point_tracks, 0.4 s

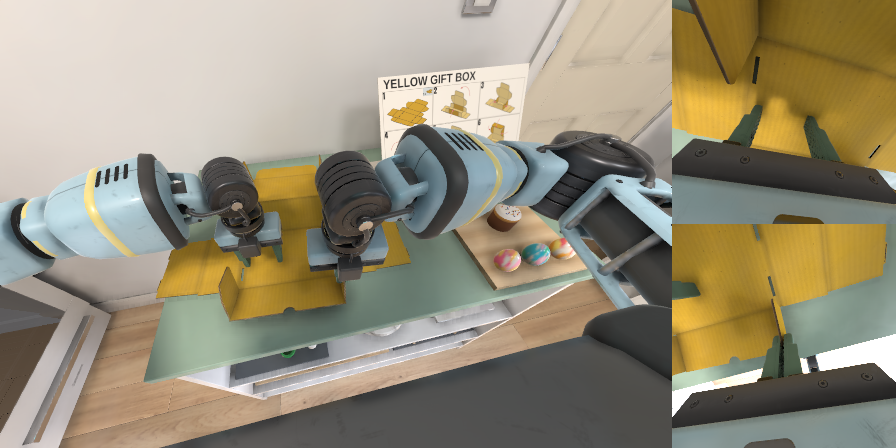R 13 93 419, -2 60 80, 99 -9 9, 3. L -161 76 510, 0 63 78, 98 -13 11, 59. Base. Head -12 50. Camera 454, 0 -64 -76
0: (345.8, 237.5, 0.323)
1: (335.9, 274.8, 0.417)
2: (348.4, 273.4, 0.420)
10: (246.1, 223.1, 0.417)
11: (280.4, 254.6, 0.515)
12: (243.9, 260.0, 0.506)
base: (0.000, 0.000, 0.000)
head: (-0.210, 0.872)

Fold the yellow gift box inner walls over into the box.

0: (339.5, 201.5, 0.372)
1: (330.4, 251.1, 0.451)
2: (342.9, 250.3, 0.453)
10: (247.7, 228.1, 0.428)
11: (281.0, 258.5, 0.524)
12: (245.1, 263.8, 0.516)
head: (-0.212, 0.871)
